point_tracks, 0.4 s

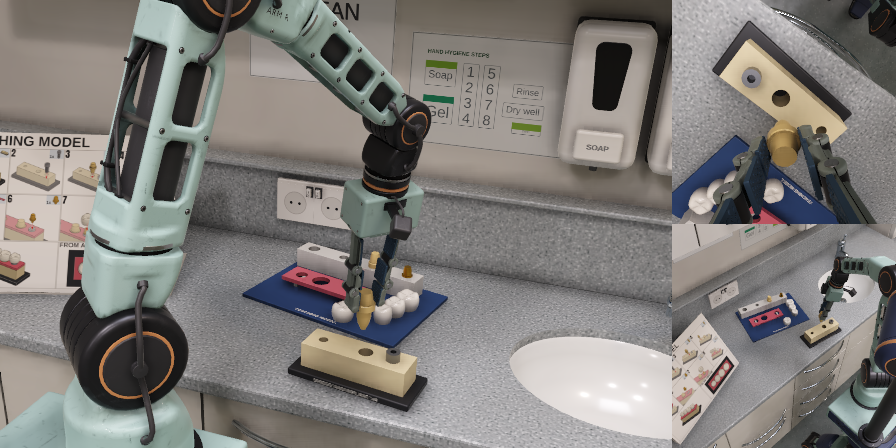R 44 102 1079, -12 85 52, -87 16 -46, 31. Base. Camera 639, 4 -93 -37
0: (377.2, 223.5, 1.017)
1: (379.7, 289.0, 1.091)
2: (350.3, 296.0, 1.067)
base: (0.000, 0.000, 0.000)

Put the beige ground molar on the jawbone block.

0: (381.4, 236.2, 1.007)
1: (374.0, 304.3, 1.072)
2: (362.5, 307.3, 1.062)
